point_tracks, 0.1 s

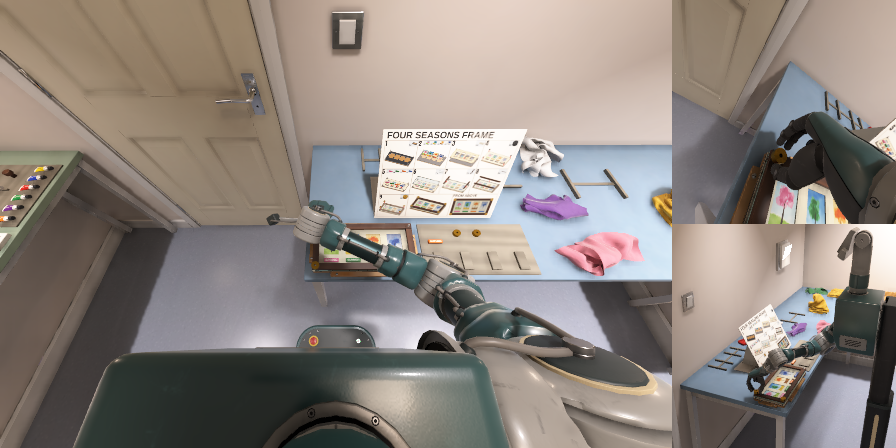R -65 -1 744, -1 46 89, 9 -88 46, 29, tips 15 25 124, 23 68 125, 6 69 126, -10 40 66, -22 39 59. Base. Head 0 62. Camera 1494, 0 -47 -88
0: (312.8, 203.0, 0.638)
1: (314.6, 229.1, 0.733)
2: (316.5, 216.2, 0.755)
3: (0.015, 0.025, 0.124)
4: (0.023, 0.068, 0.125)
5: (0.006, 0.069, 0.126)
6: (-0.010, 0.040, 0.066)
7: (-0.022, 0.039, 0.059)
base: (0.000, 0.000, 0.000)
head: (0.001, 1.081)

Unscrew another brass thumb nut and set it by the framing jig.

0: (312.2, 203.4, 0.638)
1: (312.8, 229.2, 0.733)
2: (318.0, 216.8, 0.755)
7: (-0.021, 0.039, 0.059)
